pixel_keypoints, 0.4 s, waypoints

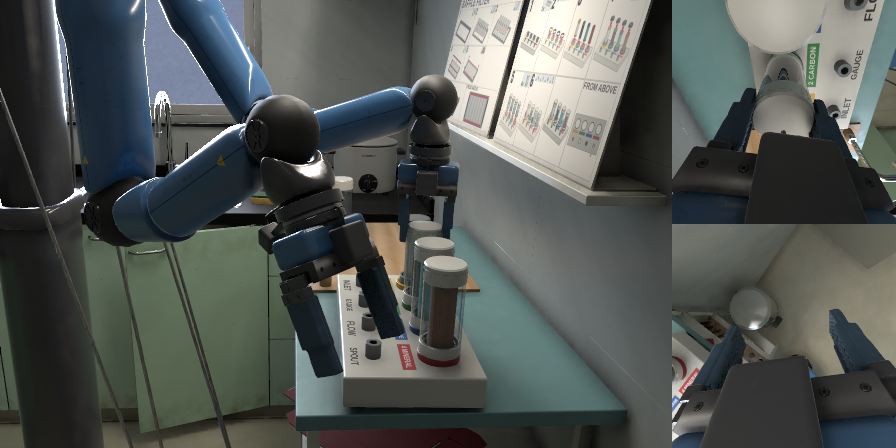R 23 118 604, 34 94 -3, -63 21 -75, 94. L 149 18 1019, -2 96 28, -98 -8 19, 60. Base. Camera 486, 2 -96 -28

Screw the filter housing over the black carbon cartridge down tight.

R481506500 L592409501567512501608517501 B500500500
